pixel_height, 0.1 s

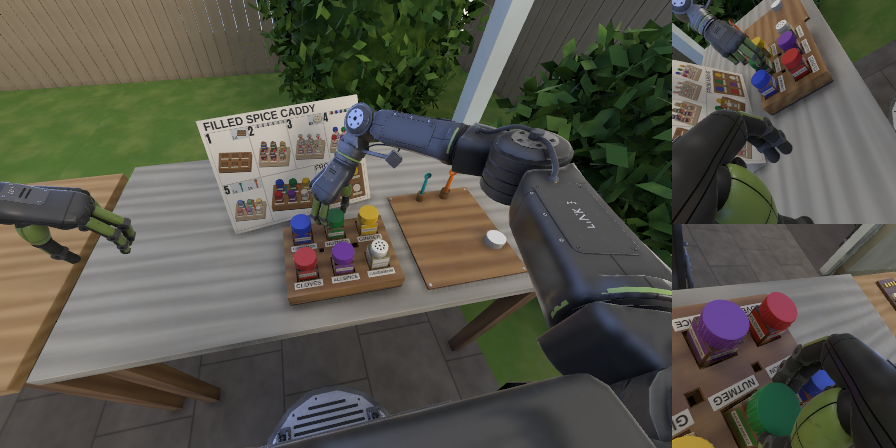R -5 468 417, 2 100 0, -74 1 -68, 42, tips 15 16 124, 24 73 125, 6 73 125, -10 43 56, -22 42 51. L -398 359 242, 0 100 -1, -94 0 -35, 61, tips 15 -9 125, 24 -85 126, 6 -85 125, -10 -40 66, -21 -39 60. Base. Head -11 50. Camera 570, 0 77 64, 100 0 0

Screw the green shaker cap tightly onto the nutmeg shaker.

R333215100501550500485t501509499i499495499m500496499r500500500l500500500 L098249211500500500501t500500500i500500500m500499500r500500500l500500500 B500500500 E501500
